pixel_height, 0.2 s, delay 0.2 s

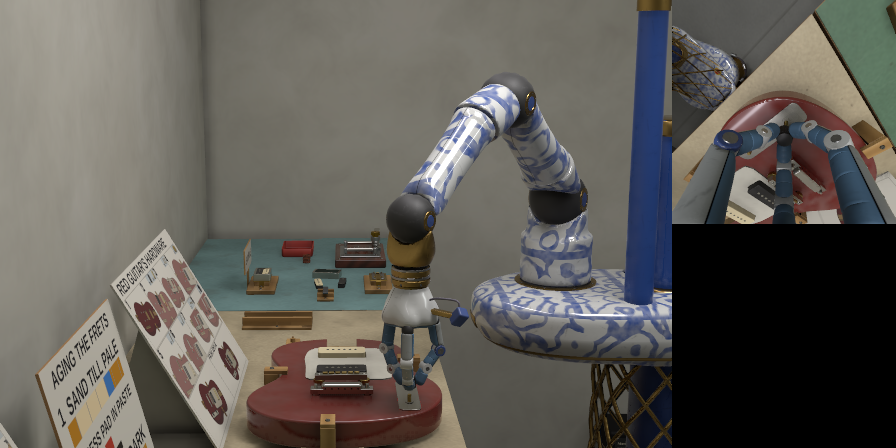R 111 508 1403, 0 100 1, -95 1 -33, 14, tips 0 -14 146, 13 8 147, -14 8 147. Base. Camera 600, 0 19 98, 100 1 0

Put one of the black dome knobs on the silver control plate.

R409379090499500500486t500509496i489493494m512493494 B500500500
